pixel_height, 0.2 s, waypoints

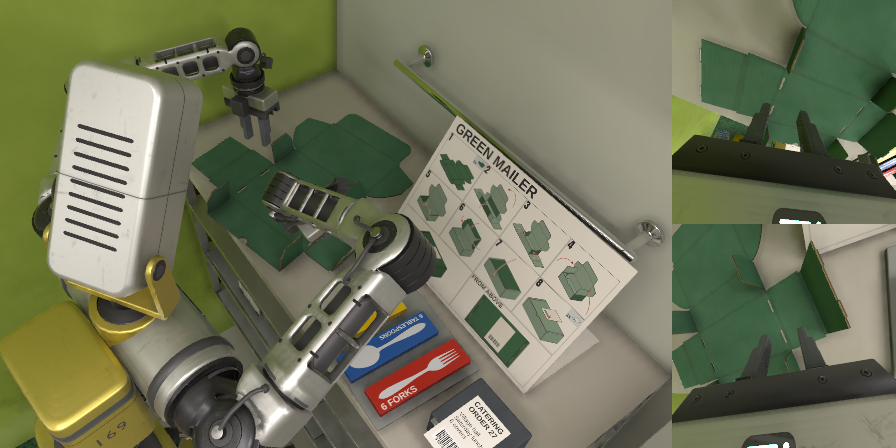R -36 946 758, 24 88 40, 57 21 -80, 38. L -172 921 982, 4 99 -13, 83 -11 -55, 38. Base. Camera 1036, 0 78 63, 100 0 0

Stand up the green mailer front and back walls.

R304228089507491474500 L270130102498510511500 B500500500
